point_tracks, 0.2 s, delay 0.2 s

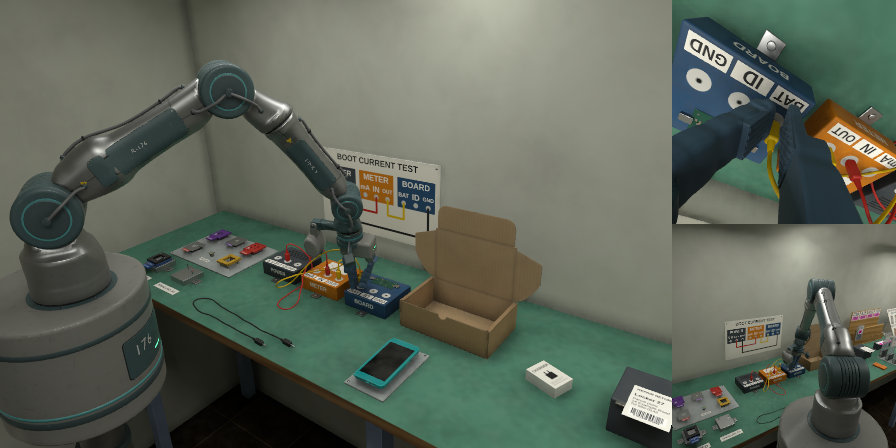R 52 151 1391, 11 82 56, -93 -12 36, 10. Base. Camera 1606, -6 -92 -39
0: (350.5, 244.5, 1.324)
1: (360.4, 282.3, 1.386)
2: (349.5, 280.4, 1.397)
base: (0.000, 0.000, 0.000)

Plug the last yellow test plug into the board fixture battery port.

0: (350.9, 249.1, 1.329)
1: (358.4, 286.7, 1.392)
2: (351.0, 285.4, 1.399)
